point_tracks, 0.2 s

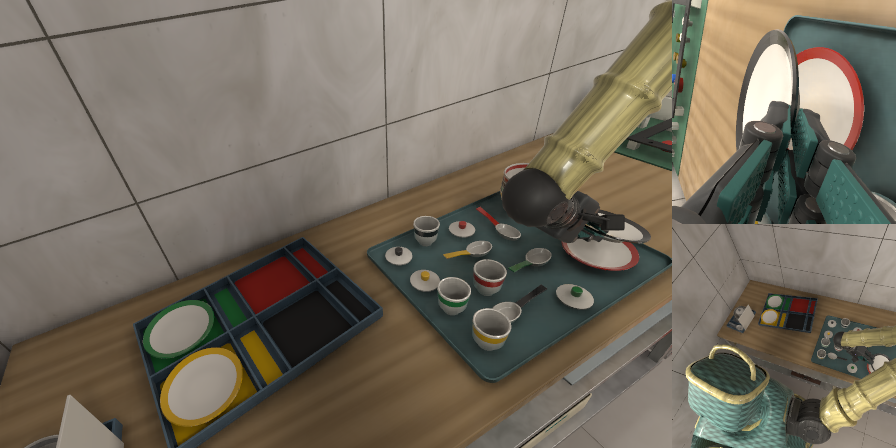R 473 6 655, 78 20 60, -44 85 30, 5. Base. Camera 559, -11 -80 -59
0: (563.0, 212.7, 0.583)
1: (592.6, 220.7, 0.651)
2: (583.8, 232.0, 0.659)
base: (0.000, 0.000, 0.000)

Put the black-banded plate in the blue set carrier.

0: (552.3, 209.3, 0.581)
1: (584.5, 219.2, 0.646)
2: (577.2, 228.3, 0.653)
